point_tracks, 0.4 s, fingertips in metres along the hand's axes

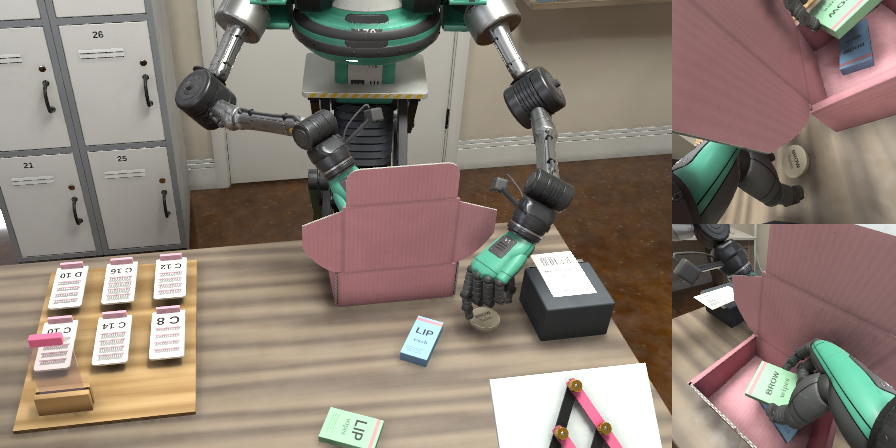R 89 12 1371, 36 64 67, 40 55 -74, 34, tips 15 14 125, 15 81 126, 6 45 63, -10 43 56, -22 42 51. L 262 138 1315, 7 87 49, 87 -29 39, 44, tips 15 -6 125, 15 -87 126, 6 -44 74, -10 -40 66, -21 -39 59. Base. Camera 937, 0 -80 -60
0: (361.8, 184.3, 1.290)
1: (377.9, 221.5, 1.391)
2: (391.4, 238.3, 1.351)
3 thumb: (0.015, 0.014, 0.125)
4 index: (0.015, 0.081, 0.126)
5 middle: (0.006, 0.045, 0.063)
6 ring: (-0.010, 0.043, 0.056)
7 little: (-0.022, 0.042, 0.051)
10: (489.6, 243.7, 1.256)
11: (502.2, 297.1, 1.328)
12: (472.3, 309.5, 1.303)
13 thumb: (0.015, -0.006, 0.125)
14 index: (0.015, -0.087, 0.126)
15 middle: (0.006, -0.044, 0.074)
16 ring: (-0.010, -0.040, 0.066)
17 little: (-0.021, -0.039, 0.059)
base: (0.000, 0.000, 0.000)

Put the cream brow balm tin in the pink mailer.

0: (361.2, 205.5, 1.318)
1: (378.9, 242.7, 1.413)
2: (388.3, 254.9, 1.384)
3 thumb: (0.016, 0.025, 0.124)
4 index: (0.016, 0.070, 0.125)
6 ring: (-0.010, 0.044, 0.055)
10: (487.9, 256.4, 1.266)
11: (500.2, 308.8, 1.338)
12: (471.0, 321.1, 1.313)
14 index: (0.015, -0.086, 0.126)
